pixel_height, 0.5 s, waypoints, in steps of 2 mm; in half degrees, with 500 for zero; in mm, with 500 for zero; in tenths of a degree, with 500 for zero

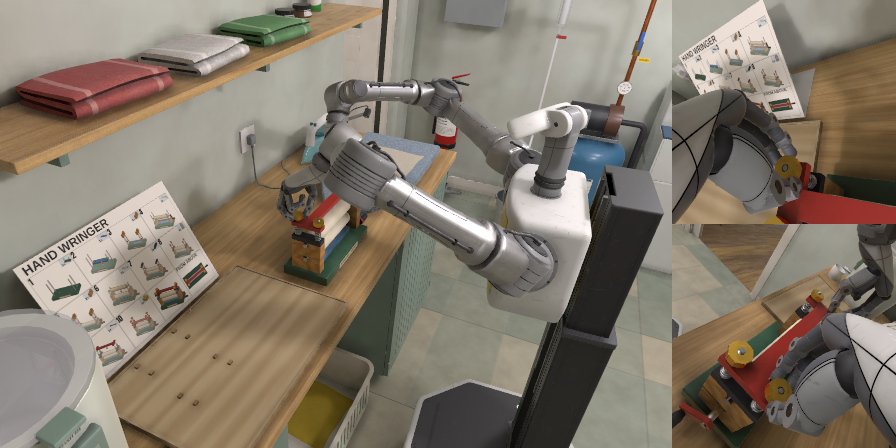R 24 687 1339, 1 100 1, -16 1 -99, 20, tips 16 32 134, 25 69 136, 6 68 135, -11 44 65. L -80 687 1113, 0 100 -1, 98 0 19, 20, tips 16 -33 134, 25 -68 135, 6 -69 135, -11 -44 65. Base. Camera 1747, 1 54 84, 100 -3 0

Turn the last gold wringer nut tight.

R337174530500619501485t501518495i498490497m500492497r500502496 L297212530501619499485t501483495i499504498m500509496r500498496
